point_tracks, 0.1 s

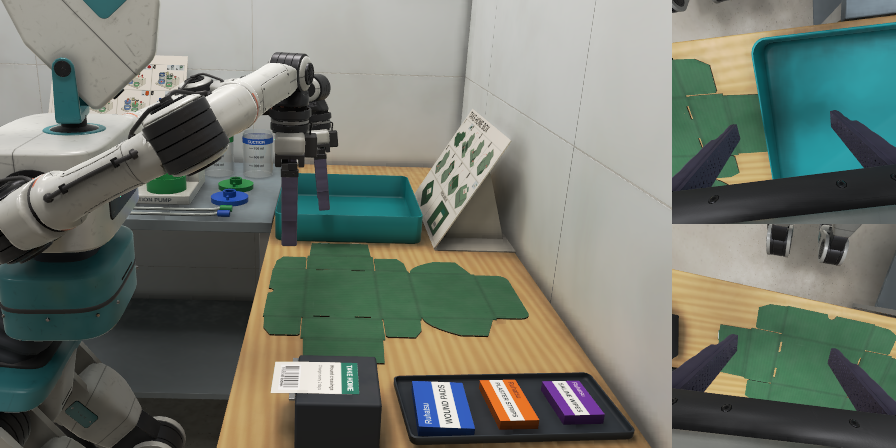R -81 1 1148, -3 94 33, -7 -33 94, 128. L -31 -60 1575, 7 97 25, -6 -24 97, 128. Camera 564, 3 -94 -33
0: (288.6, 155.7, 1.109)
1: (288.3, 238.5, 1.079)
2: (288.1, 209.9, 1.218)
10: (317.9, 147.5, 1.545)
11: (320.8, 191.6, 1.646)
12: (323.2, 204.5, 1.503)

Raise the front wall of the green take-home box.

0: (288.6, 155.9, 1.109)
1: (288.3, 238.7, 1.079)
2: (288.1, 210.1, 1.218)
10: (320.7, 154.2, 1.537)
11: (328.2, 200.2, 1.632)
12: (330.3, 209.6, 1.487)
